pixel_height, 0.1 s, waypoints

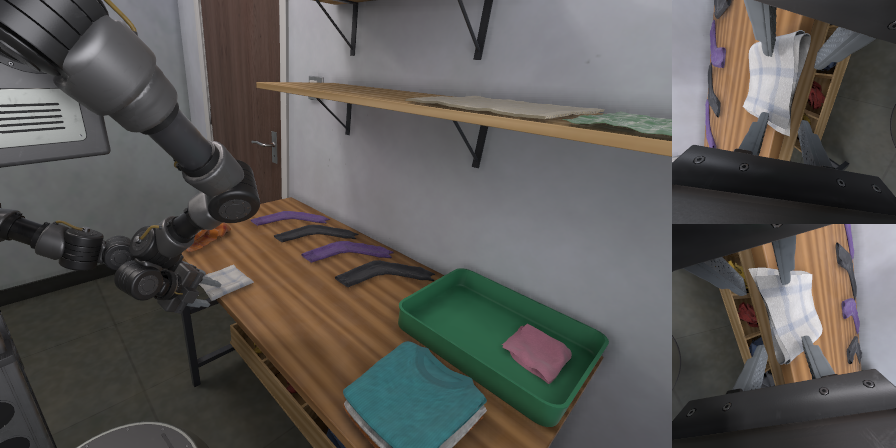R -307 574 783, 47 60 64, 46 -79 40, 49. L -368 580 848, 69 61 39, -46 78 -41, 43. Base. Camera 585, 2 41 91, 100 -5 0

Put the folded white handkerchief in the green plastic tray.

R214291010500500500500 L200278005 B500500500
